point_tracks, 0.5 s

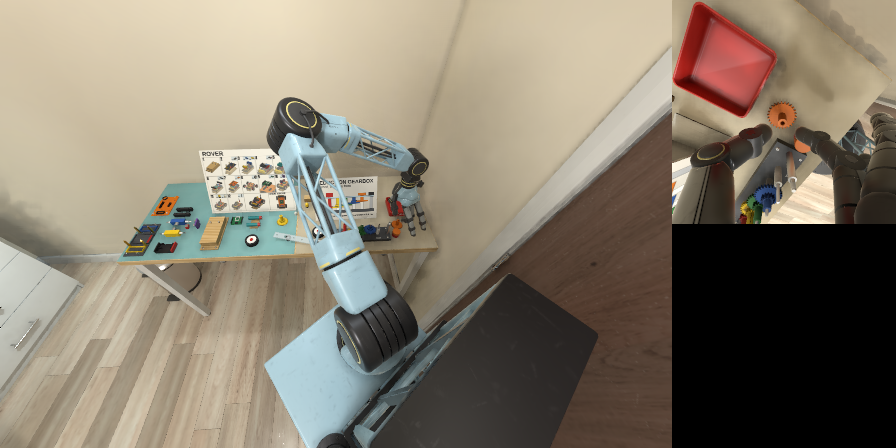R 292 -40 1026, 3 67 75, 52 63 -58, 30, tips 0 -28 176, 30 114 165, 0 25 178, -30 115 165. Base. Camera 1635, 0 -64 -77
0: (404.0, 194.3, 0.937)
1: (395.0, 210.9, 1.041)
2: (402.5, 217.6, 1.012)
3: (0.000, -0.028, 0.176)
4: (0.030, 0.114, 0.165)
5: (0.000, 0.025, 0.178)
6: (-0.030, 0.115, 0.165)
base: (0.000, 0.000, 0.000)

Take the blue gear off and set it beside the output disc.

0: (389.9, 188.1, 0.869)
1: (382.8, 206.4, 0.974)
2: (387.8, 214.4, 0.940)
4: (0.030, 0.124, 0.157)
5: (0.000, 0.026, 0.178)
6: (-0.030, 0.124, 0.157)
